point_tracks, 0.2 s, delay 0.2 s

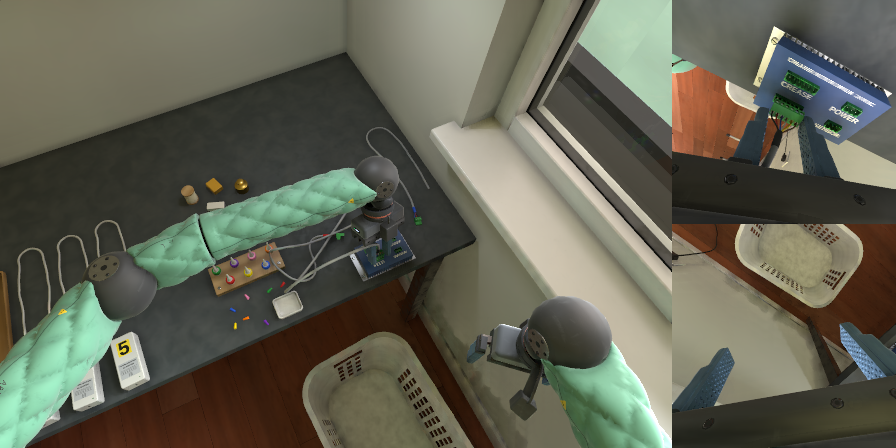R 281 231 700, 2 48 88, -96 -24 15, 110. L 98 68 981, 10 75 65, 80 -45 40, 32. Camera 1722, -2 -48 -88
0: (538.0, 348.7, 0.595)
1: (550.1, 377.4, 0.691)
2: (468.3, 353.9, 0.710)
10: (376.6, 212.2, 0.903)
11: (386.9, 247.5, 0.992)
12: (369.6, 258.4, 0.971)

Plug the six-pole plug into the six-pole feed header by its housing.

0: (537.8, 348.6, 0.595)
1: (550.0, 377.3, 0.691)
2: (468.2, 353.7, 0.710)
10: (376.8, 212.7, 0.908)
11: (385.2, 249.7, 0.993)
12: (371.2, 258.2, 0.976)
